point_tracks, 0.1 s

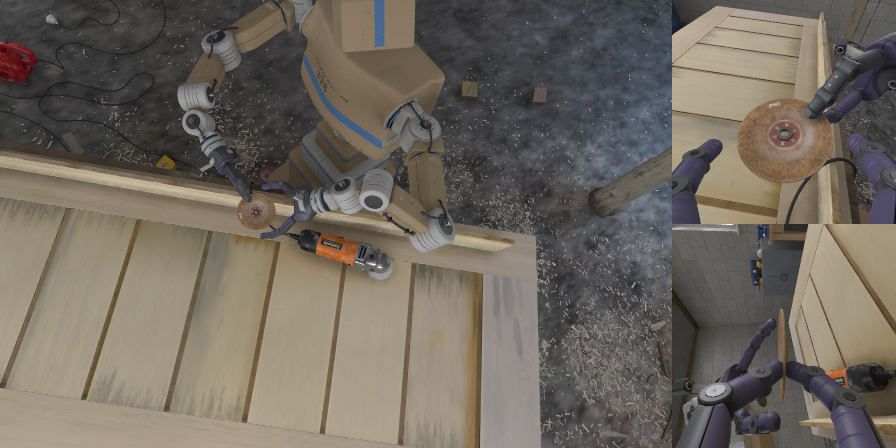R -229 -67 1257, 55 83 -8, -13 18 97, 0, tips 0 -7 145, 0 7 146. L -177 -34 1239, -88 14 46, -2 -96 26, 114, tips 0 66 146, 0 -65 147. Camera 2216, 10 -37 -93
0: (221.6, 158.8, 1.267)
1: (246.2, 196.1, 1.248)
2: (246.5, 197.9, 1.267)
3: (0.000, -0.007, 0.145)
4: (0.000, 0.007, 0.146)
10: (305.4, 202.2, 1.184)
11: (265.8, 184.9, 1.257)
12: (264.7, 235.3, 1.222)
13: (0.000, 0.066, 0.146)
14: (0.000, -0.065, 0.147)

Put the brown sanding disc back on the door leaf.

0: (221.6, 158.9, 1.267)
1: (246.2, 196.2, 1.248)
2: (246.5, 198.0, 1.267)
3: (0.000, 0.014, 0.133)
4: (0.000, -0.025, 0.125)
10: (300.9, 203.3, 1.192)
11: (261.7, 186.0, 1.264)
12: (260.6, 236.3, 1.229)
